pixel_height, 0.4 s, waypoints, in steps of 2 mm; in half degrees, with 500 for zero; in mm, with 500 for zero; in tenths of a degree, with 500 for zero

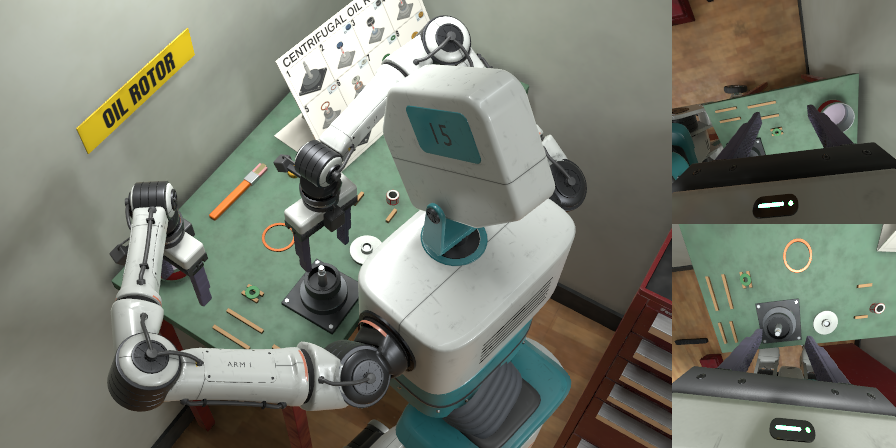R -70 1270 817, -1 100 0, 76 1 66, 80. L -325 1270 749, 1 100 0, -80 1 61, 86. Base. Camera 2276, -3 82 57, 100 4 0

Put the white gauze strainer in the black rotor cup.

R366203485500500499461 L185283503 B500500500
